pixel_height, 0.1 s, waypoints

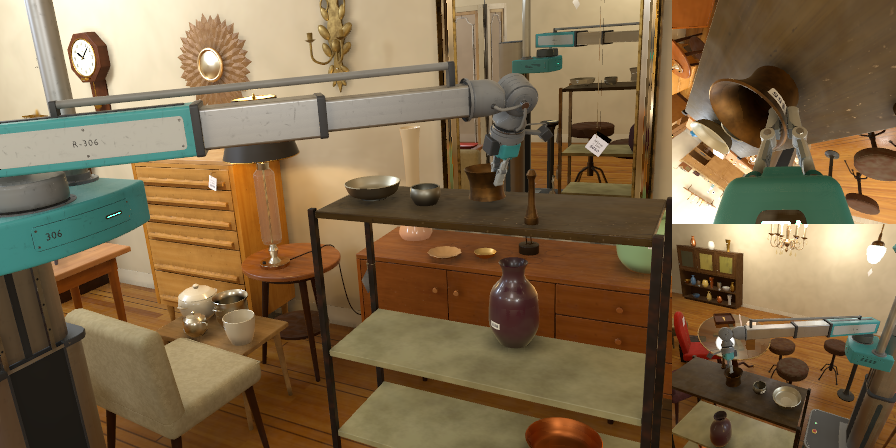R 318 316 1294, -12 93 35, 29 38 -88, 6. Camera 385, -3 29 96, 100 9 0

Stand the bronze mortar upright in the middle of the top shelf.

R488177070501500501495
